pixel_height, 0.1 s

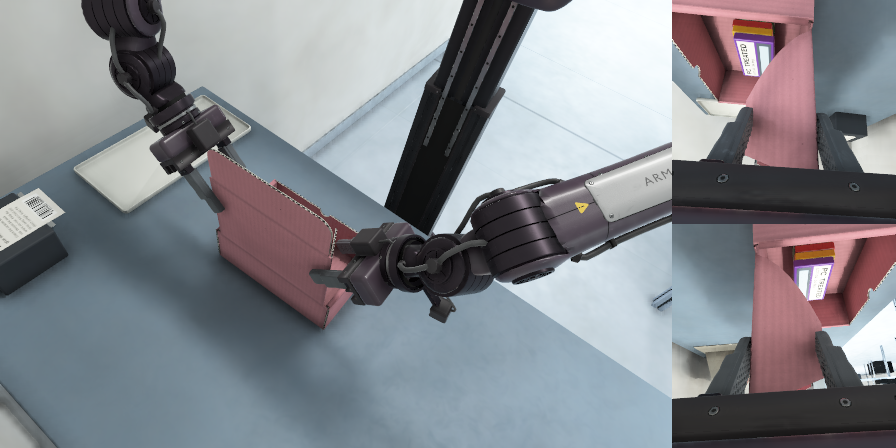R -89 554 464, 59 71 -40, 57 -2 82, 56. L 70 554 352, -57 71 42, -58 1 -82, 55. Base. Camera 732, 11 79 60, 99 -13 0

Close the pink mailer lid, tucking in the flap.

R231194179499500501460 L328259178500500500460 B500500500
